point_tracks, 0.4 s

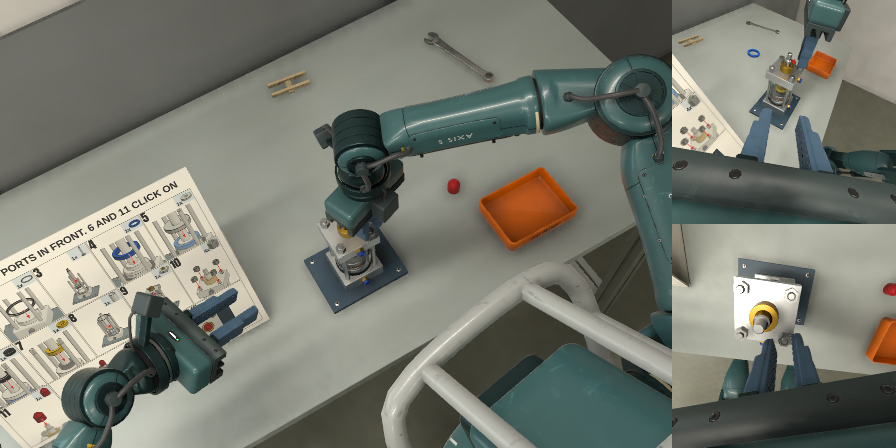R 48 2 965, 10 47 88, 65 -70 30, 18. L -127 108 866, 64 -39 67, 74 55 -39, 28. Base. Camera 1019, -11 -47 -88
0: (362.9, 180.6, 0.860)
1: (359.7, 233.7, 0.959)
2: (376.3, 215.1, 0.971)
10: (162.5, 354.2, 0.786)
11: (250.2, 317.5, 0.856)
12: (224.8, 295.3, 0.875)
base: (0.000, 0.000, 0.000)

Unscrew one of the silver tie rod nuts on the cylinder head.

0: (363.1, 180.7, 0.860)
1: (354.9, 224.4, 0.967)
2: (381.3, 224.4, 0.963)
10: (162.5, 354.3, 0.786)
11: (250.2, 317.6, 0.857)
12: (224.8, 295.4, 0.875)
